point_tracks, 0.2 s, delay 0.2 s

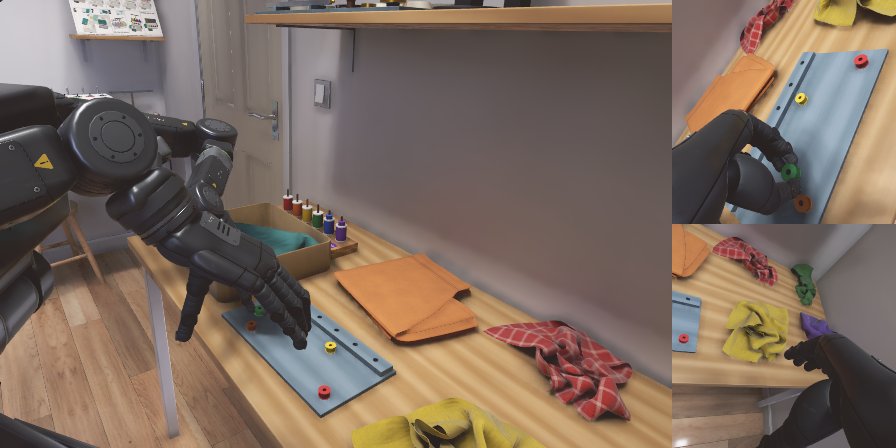R -100 110 483, -3 92 38, 99 -2 14, 96, tips 15 -12 123, 21 106 124, 4 106 125, -13 107 122, -28 104 102. L -146 157 874, -3 92 39, -100 -1 -5, 13, tips 15 -32 124, 24 -59 126, 6 -60 126, -10 -41 60, -21 -40 54. Base. Camera 559, 3 -92 -38
0: (235.1, 222.3, 0.437)
1: (183.9, 329.9, 0.475)
2: (295.6, 324.2, 0.491)
3: (0.015, -0.012, 0.123)
4: (0.021, 0.106, 0.124)
5: (0.004, 0.106, 0.125)
6: (-0.013, 0.107, 0.122)
7: (-0.028, 0.104, 0.102)
10: (256.3, 248.8, 0.828)
11: (250.1, 305.2, 0.873)
12: (267.2, 305.2, 0.875)
13: (0.015, -0.032, 0.124)
14: (0.024, -0.059, 0.126)
15: (0.006, -0.060, 0.126)
16: (-0.010, -0.041, 0.060)
17: (-0.021, -0.040, 0.054)
base: (0.000, 0.000, 0.000)

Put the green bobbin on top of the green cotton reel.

0: (235.0, 221.4, 0.438)
1: (184.0, 329.0, 0.476)
2: (295.6, 323.3, 0.492)
10: (272.4, 212.3, 0.899)
11: (268.4, 266.2, 0.945)
12: (278.1, 266.4, 0.946)
13: (0.016, -0.038, 0.123)
14: (0.023, -0.055, 0.125)
15: (0.006, -0.057, 0.124)
16: (-0.010, -0.041, 0.059)
